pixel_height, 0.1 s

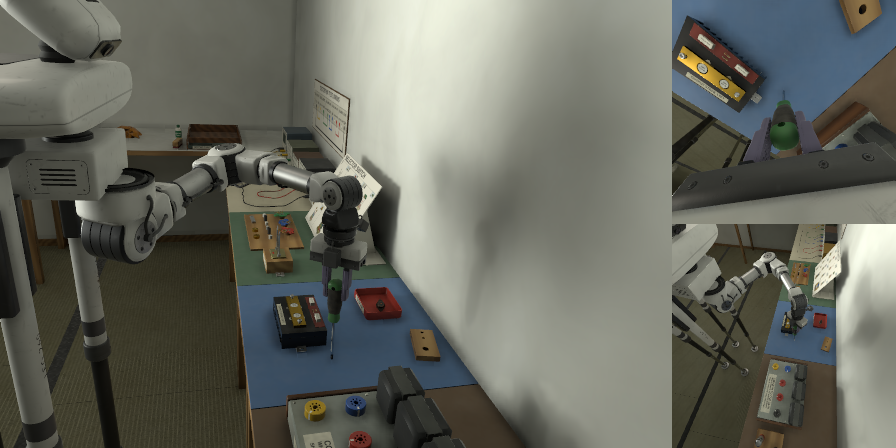R 36 535 954, 1 100 -2, 92 -2 -38, 32. Base. Camera 709, 2 37 93, 100 -7 0

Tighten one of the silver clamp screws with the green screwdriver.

R335292173500500500497 B500500500
